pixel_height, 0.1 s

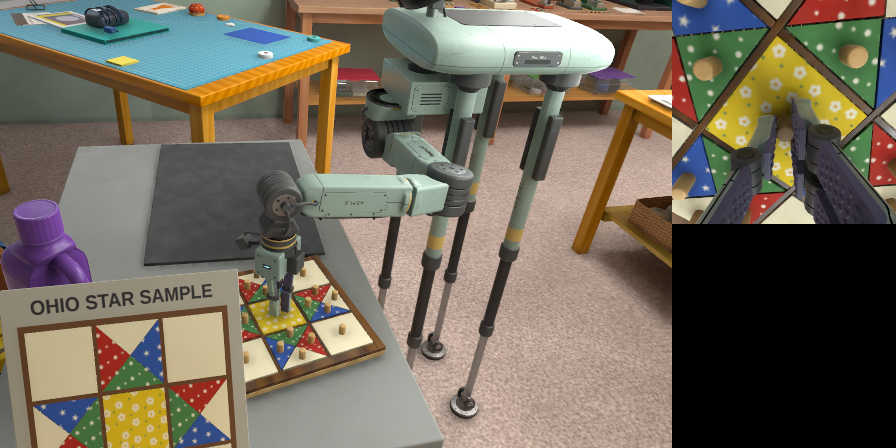R -64 702 806, 0 100 0, 41 0 91, 10. Base. Camera 750, 4 53 85, 100 -7 0

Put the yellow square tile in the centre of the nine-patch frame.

R276304047500500500514 B500500500
